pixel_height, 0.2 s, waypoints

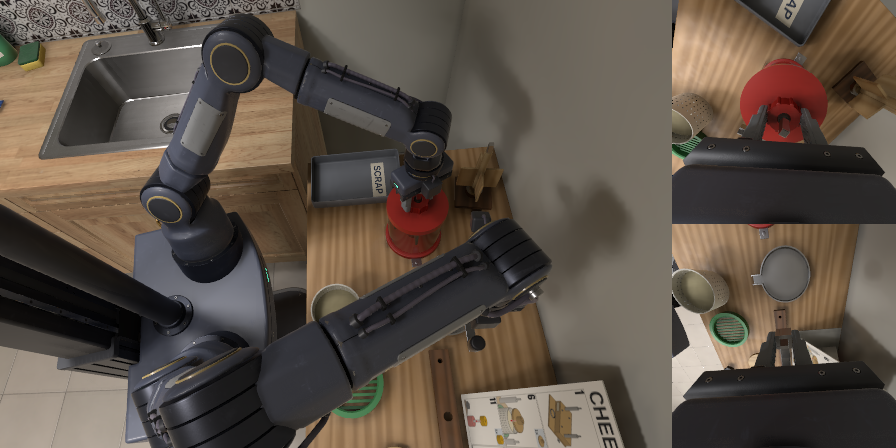R 137 627 154, 0 100 0, 100 0 3, 21. L 92 717 415, 0 100 1, 88 0 47, 46. Base. Camera 886, -10 89 45, 99 11 0

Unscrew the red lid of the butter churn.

R465310259500500500479 L416200170500488500490 B500500500
